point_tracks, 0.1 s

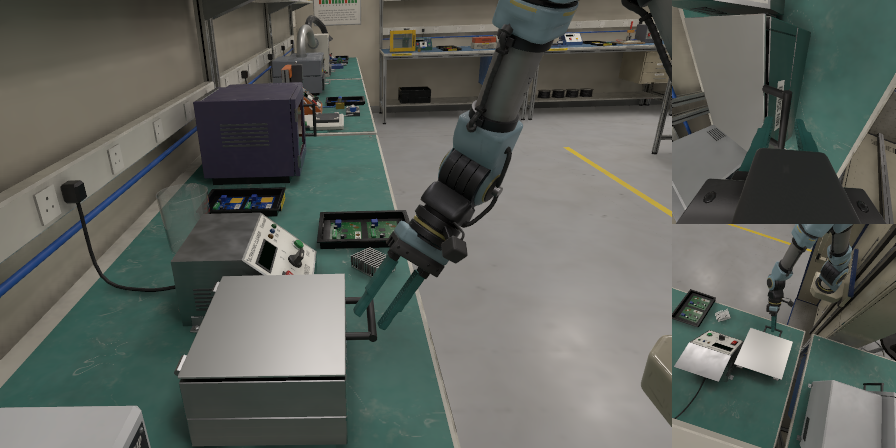R 55 132 720, -54 82 18, 84 50 22, 32. Camera 1395, -3 -91 -40
0: (418.7, 246.3, 0.699)
1: (357.5, 304.7, 0.714)
2: (386.7, 321.0, 0.726)

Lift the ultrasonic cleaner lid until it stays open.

0: (416.7, 249.3, 0.699)
1: (355.6, 307.4, 0.715)
2: (384.7, 323.7, 0.727)
